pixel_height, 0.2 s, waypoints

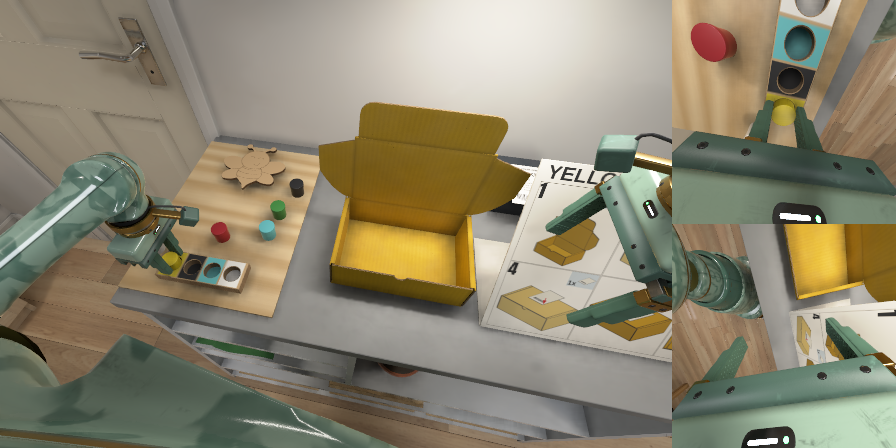R 271 327 172, -25 97 5, 19 0 98, 110. L -313 525 294, -1 100 0, -19 0 -98, 30. Base. Head 20 54. Camera 568, 0 81 58, 100 0 0

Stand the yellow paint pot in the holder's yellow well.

R570266242 L169258044500501500514 E499500
